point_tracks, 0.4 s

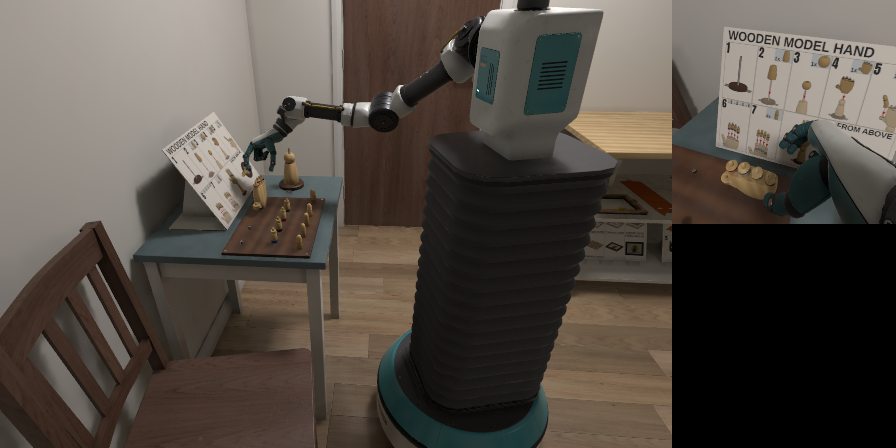R -258 -192 1368, -7 100 -3, -99 -6 13, 63, tips 15 8 124, 23 86 125, 6 86 126, -10 41 66, -22 39 60. Base. Camera 1366, -2 -87 -50
0: (261.5, 131.1, 1.372)
1: (270.7, 166.7, 1.362)
2: (247.1, 165.7, 1.373)
3: (0.015, 0.008, 0.124)
4: (0.023, 0.086, 0.125)
5: (0.006, 0.086, 0.126)
6: (-0.010, 0.041, 0.066)
7: (-0.022, 0.039, 0.060)
base: (0.000, 0.000, 0.000)

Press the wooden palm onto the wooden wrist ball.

0: (261.8, 136.7, 1.371)
1: (269.7, 172.3, 1.362)
2: (248.8, 171.3, 1.372)
3: (0.015, 0.013, 0.124)
4: (0.023, 0.081, 0.125)
5: (0.006, 0.081, 0.126)
7: (-0.021, 0.039, 0.059)
